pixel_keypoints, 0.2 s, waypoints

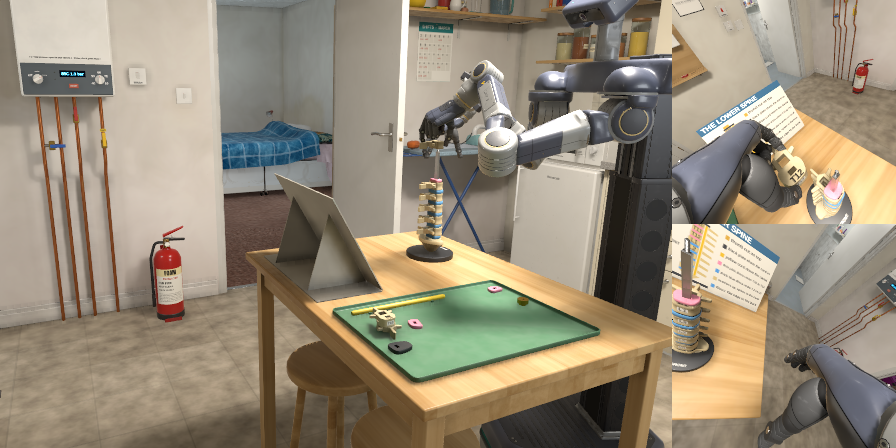R 377 -242 1939, -1 97 24, -100 0 -5, 96, tips 15 -12 123, 21 106 124, 4 106 125, -13 107 122, -28 104 102. L 292 -242 1635, -4 82 58, 100 0 7, 33, tips 15 -13 124, 15 -78 125, 7 -44 63, -10 -42 56, -22 -42 51. Base. Camera 1275, 1 -97 -25

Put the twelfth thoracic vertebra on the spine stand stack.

R608344500622396500589396500 L604315516603371515591372516t501481498i502518497m500500500r500500500l500500500
